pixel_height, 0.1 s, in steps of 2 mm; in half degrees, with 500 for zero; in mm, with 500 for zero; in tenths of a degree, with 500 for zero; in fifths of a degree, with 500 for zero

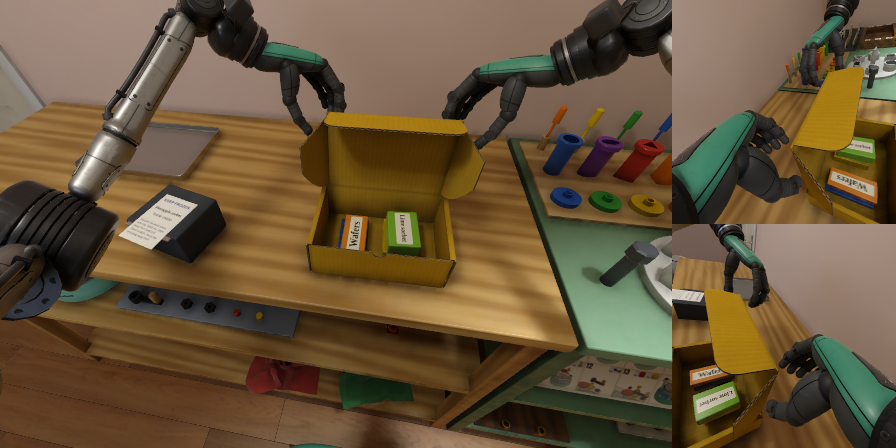R 204 267 441, -38 91 -15, -61 -12 78, 47, tips 15 16 124, 21 78 126, 4 77 126, -13 78 122, -28 80 109. L -26 264 476, 32 91 -26, -81 12 -57, 47, tips 15 -16 124, 21 -78 125, 4 -78 125, -12 -78 122, -27 -81 109. Base. Head 9 43. Camera 1336, -1 74 67, 100 1 0

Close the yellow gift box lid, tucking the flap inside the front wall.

R451133533499500500499t500500500i500500500m500500500r500500500l500500500 L333123535499499500499t500500500i500500500m500500500r500500500l500500500 B500500500
